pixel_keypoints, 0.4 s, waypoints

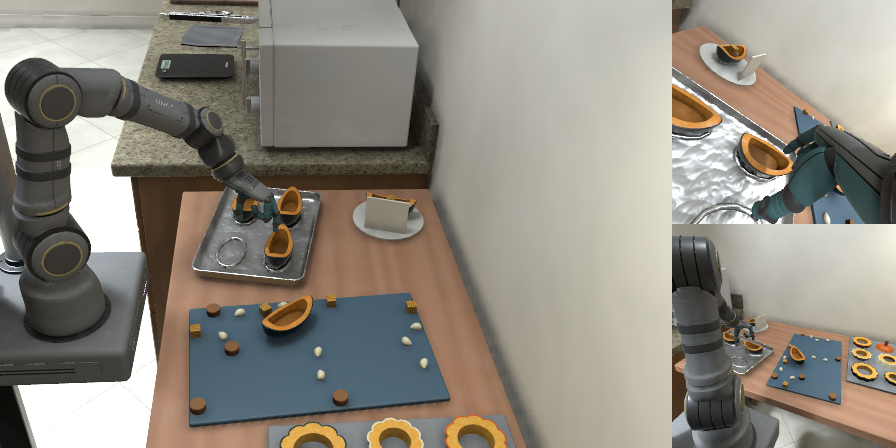R -155 -4 1382, -5 81 58, 92 26 -29, 46, tips 13 -1 105, 13 79 105, 6 37 62. Base. Camera 1746, 5 -82 -58

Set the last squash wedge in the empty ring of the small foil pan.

R437488400423557412452582398t500500500i500500500m500500500 B500500500
